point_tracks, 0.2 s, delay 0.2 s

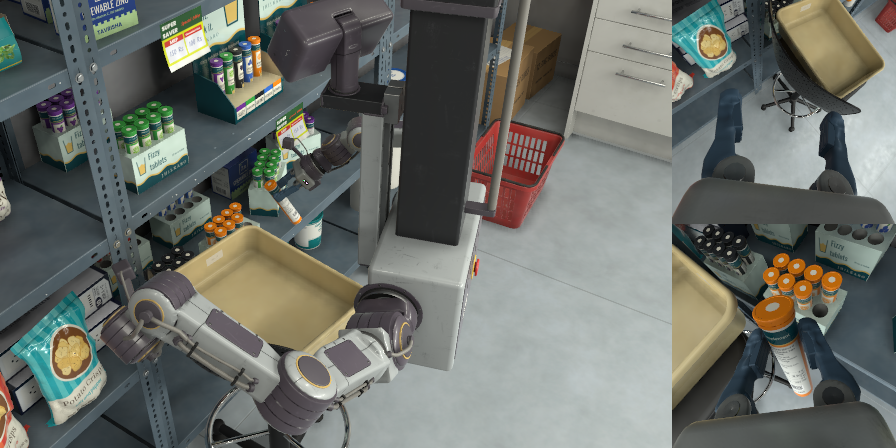R -141 -80 1856, -80 55 24, -18 -60 78, 26. L -283 150 1160, -10 4 99, 99 -4 10, 72. Base. Camera 1815, 0 -79 -62
0: (316.5, 162.5, 1.827)
1: (278.7, 195.7, 1.838)
2: (276.5, 185.1, 1.874)
10: (137.5, 328.6, 1.041)
11: (180.6, 319.3, 1.165)
12: (119.3, 322.5, 1.155)
base: (0.000, 0.000, 0.000)

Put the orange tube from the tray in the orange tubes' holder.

0: (317.3, 165.7, 1.843)
1: (275.7, 191.7, 1.855)
2: (274.8, 187.0, 1.871)
10: (137.4, 328.6, 1.041)
11: (180.5, 319.3, 1.165)
12: (119.2, 322.5, 1.155)
